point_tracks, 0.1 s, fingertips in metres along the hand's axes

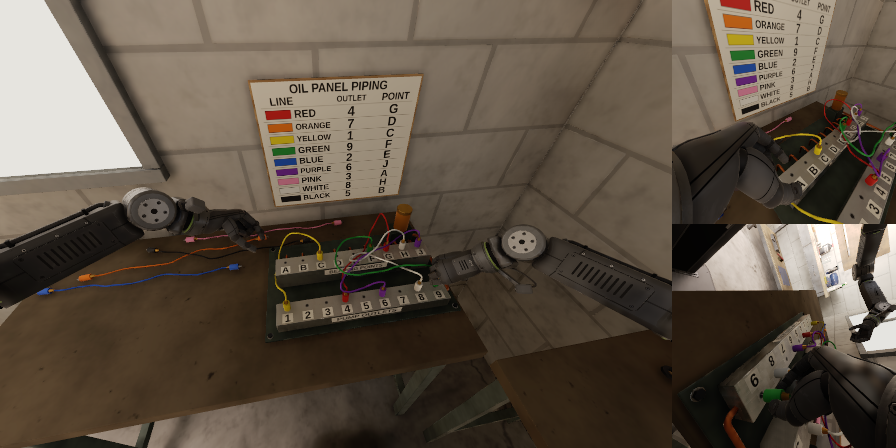R 248 136 595, -11 37 92, -96 21 -20, 5, tips 13 27 104, 13 51 105, 6 37 56, -9 35 50, -18 34 46. L -177 39 542, 62 71 33, -21 56 -80, 17, tips 12 -19 105, 12 -60 105, 5 -37 62, -8 -34 55, -18 -32 50. Base. Head 0 42. Camera 570, 0 -74 -67
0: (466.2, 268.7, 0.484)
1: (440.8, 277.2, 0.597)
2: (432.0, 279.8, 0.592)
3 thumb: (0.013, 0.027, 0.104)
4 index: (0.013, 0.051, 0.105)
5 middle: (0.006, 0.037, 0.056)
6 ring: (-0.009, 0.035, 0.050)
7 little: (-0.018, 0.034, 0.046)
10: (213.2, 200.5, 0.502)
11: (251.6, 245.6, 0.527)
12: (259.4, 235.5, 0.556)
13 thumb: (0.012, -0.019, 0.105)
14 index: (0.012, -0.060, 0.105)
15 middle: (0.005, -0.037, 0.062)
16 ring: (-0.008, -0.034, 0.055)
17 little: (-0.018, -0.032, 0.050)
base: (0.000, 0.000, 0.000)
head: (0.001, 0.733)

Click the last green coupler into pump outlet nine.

0: (460.8, 258.9, 0.492)
1: (439.8, 277.4, 0.596)
2: (432.7, 279.5, 0.592)
3 thumb: (0.013, 0.032, 0.103)
4 index: (0.014, 0.046, 0.104)
7 little: (-0.017, 0.034, 0.046)
10: (213.3, 200.5, 0.502)
11: (251.7, 245.6, 0.527)
12: (259.5, 235.5, 0.556)
15 middle: (0.005, -0.037, 0.063)
17 little: (-0.018, -0.033, 0.050)
